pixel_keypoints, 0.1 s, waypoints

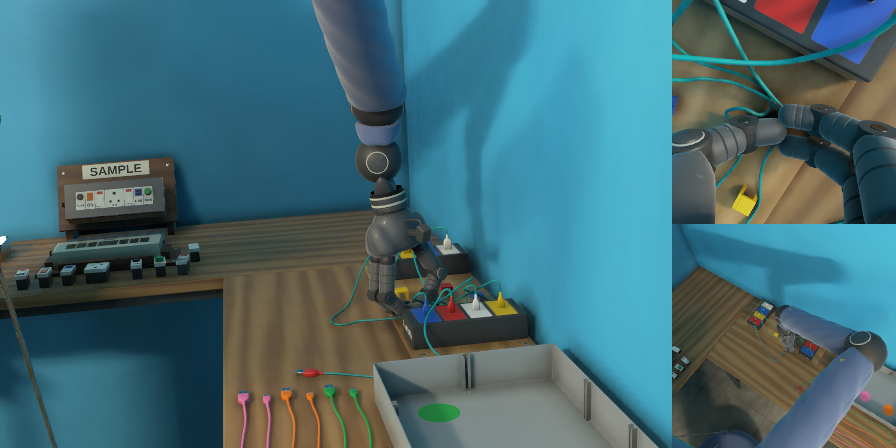R 132 145 1519, 24 95 21, -84 31 -44, 0, tips 0 -10 160, 15 5 161, -15 5 161. Base. Camera 537, -6 -97 -24

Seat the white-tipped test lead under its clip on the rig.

R561526500583624500572631499t500504498i500496498m500495498 B500500500
